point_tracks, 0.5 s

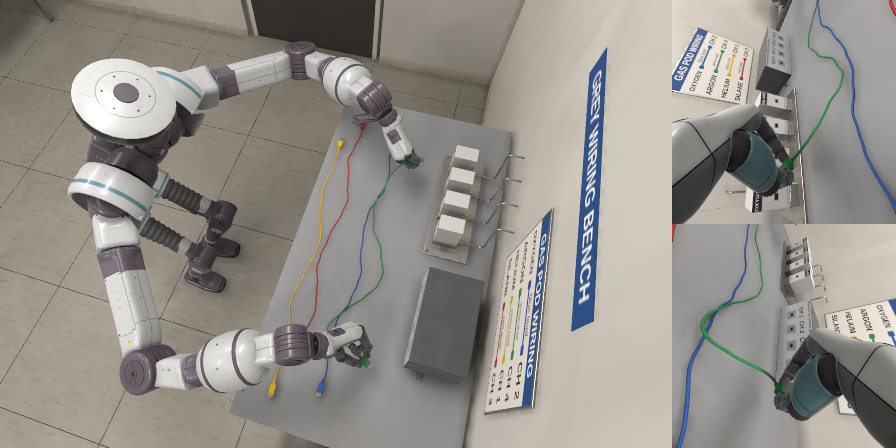R 71 367 1190, 46 72 51, 71 -65 27, 2, tips 21 43 153, 24 74 155, 9 56 79. L 260 -216 1443, 61 25 75, -21 -86 46, 2, tips 21 -43 153, 24 -74 155, 9 -56 79. Base. Camera 1321, -2 -44 -90
0: (340.7, 330.8, 1.128)
1: (358.0, 359.9, 1.187)
2: (363.5, 354.1, 1.193)
3: (0.021, 0.043, 0.153)
4: (0.024, 0.074, 0.155)
5: (0.009, 0.056, 0.079)
10: (394.9, 144.1, 1.353)
11: (412.2, 155.4, 1.448)
12: (414.1, 160.7, 1.438)
13: (0.021, -0.043, 0.153)
14: (0.024, -0.074, 0.155)
15: (0.009, -0.056, 0.079)
base: (0.000, 0.000, 0.000)

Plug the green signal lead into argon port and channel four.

0: (349.6, 323.8, 1.146)
1: (372.4, 345.3, 1.213)
2: (375.3, 338.5, 1.220)
3: (0.023, 0.055, 0.149)
4: (0.026, 0.061, 0.151)
10: (400.3, 146.1, 1.360)
11: (418.8, 163.9, 1.444)
12: (418.4, 168.9, 1.435)
13: (0.023, -0.056, 0.149)
14: (0.026, -0.062, 0.151)
